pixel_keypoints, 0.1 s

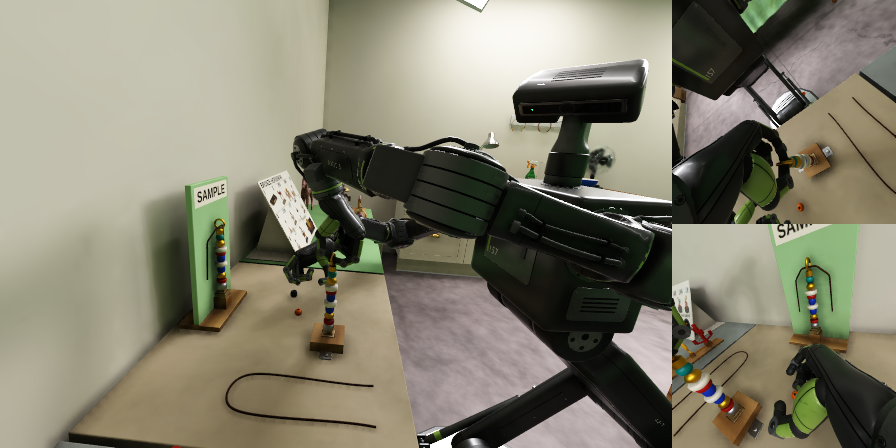R -62 146 716, 7 82 -57, -99 -3 -15, 25, tips 16 19 107, 16 75 108, 6 44 74, -10 40 66, -22 39 60. L -7 80 603, -34 91 26, -94 -33 -6, 0, tips 18 -40 106, 21 -50 106, 7 -45 63, -10 -42 57, -22 -41 52. Base. Camera 408, 6 -96 -26

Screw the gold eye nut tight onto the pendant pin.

R472526499483592500461592498t500500500i500501500m500500500r500500500l500500500 L516469503489551492501557498t500506501i497490501m500501509r500501507l501501506 B500500500
